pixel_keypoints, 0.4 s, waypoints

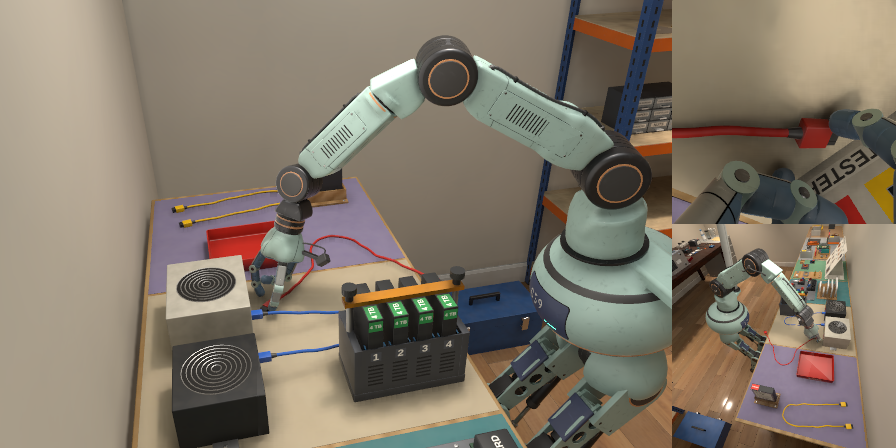R -135 148 1246, -25 92 30, -76 1 -65, 49, tips 0 29 103, 38 22 147, -22 12 147. Base. Camera 757, -2 -87 -49

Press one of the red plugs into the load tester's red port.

R450528503450604501425611490t500500500i500500500m500500500 B500500500
